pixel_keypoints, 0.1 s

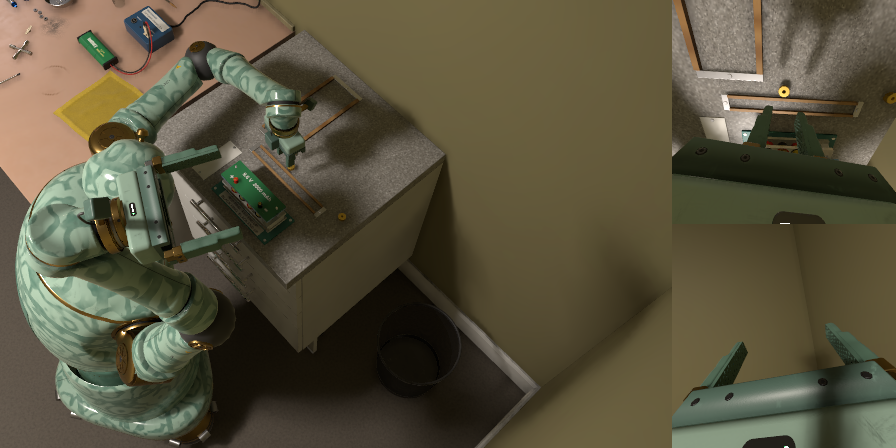R -145 -39 867, 95 -29 7, 29 87 -40, 110. L -123 -167 1682, -4 45 89, 54 76 -36, 32. Base. Camera 1508, 4 -45 -89

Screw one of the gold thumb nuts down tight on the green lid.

R293493500 L452357515460409515447389513 B500500500
